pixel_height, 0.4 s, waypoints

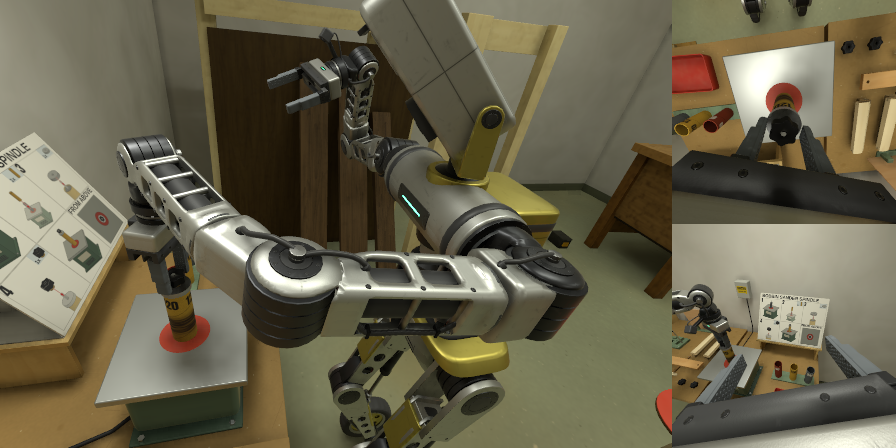R -106 151 777, -85 34 -39, -48 -23 85, 110. L -238 393 426, 0 100 0, -12 0 -99, 46. Base. Camera 695, 5 52 85, 100 -10 0

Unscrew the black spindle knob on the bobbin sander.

L172275302500500500479 B500500500
